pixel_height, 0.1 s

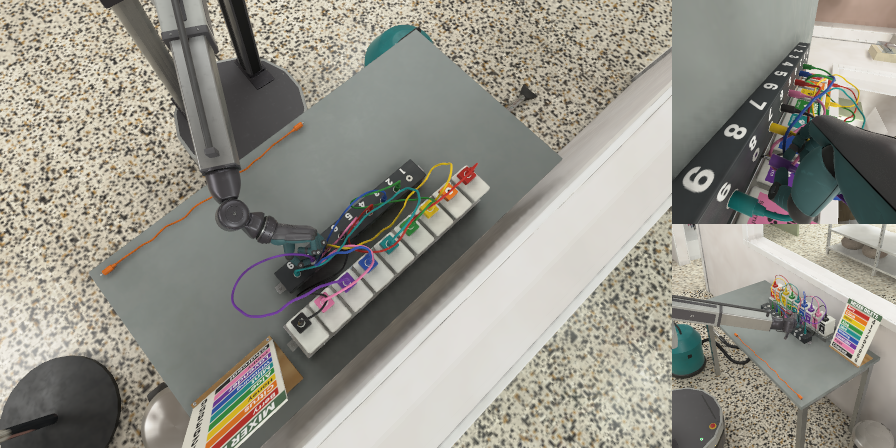R -33 871 148, 43 52 -73, 86 0 51, 0, tips 18 35 105, 19 59 104, 7 32 69, -8 29 64, -17 31 56. Base. Camera 948, 2 96 27, 100 -2 0

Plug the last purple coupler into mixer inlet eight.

R314262073497500498501t500508496i502491495m500500501r500500498l501500501 B500500500
